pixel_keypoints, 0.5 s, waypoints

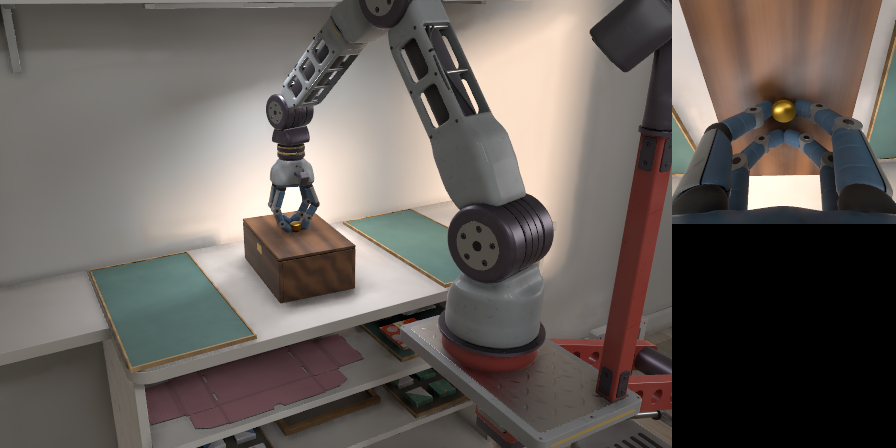R -96 -4 1386, 0 94 35, -91 15 -38, 21, tips 18 -18 147, 18 18 147, -18 6 143, -18 -6 143. Base. Camera 601, 0 -94 -35

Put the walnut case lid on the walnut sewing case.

R455421501468495503445501499t500492499i500507500m500510501r500489501
